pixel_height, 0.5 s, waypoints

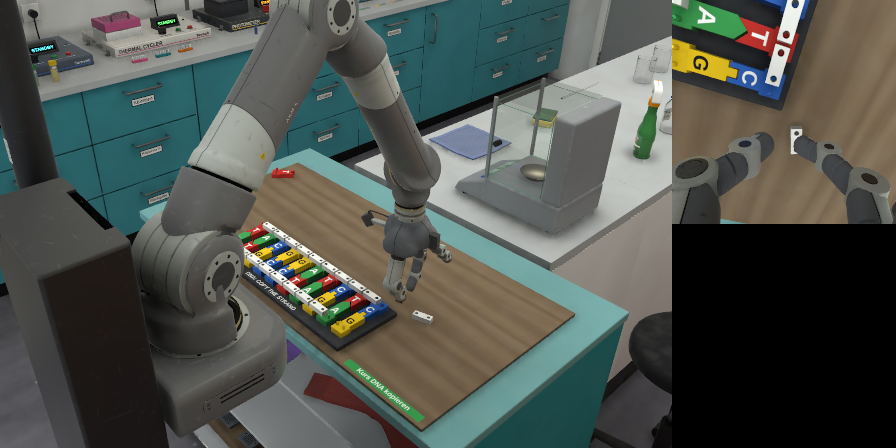R 142 850 1123, 1 100 2, 57 -2 82, 19, tips 0 -22 176, 30 124 157, 0 20 178, -30 124 157. Base. Camera 945, 0 53 85, 100 0 0

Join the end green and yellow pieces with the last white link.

R423298064501494499501t500500500i500500500m500500500r500500500 B500500500
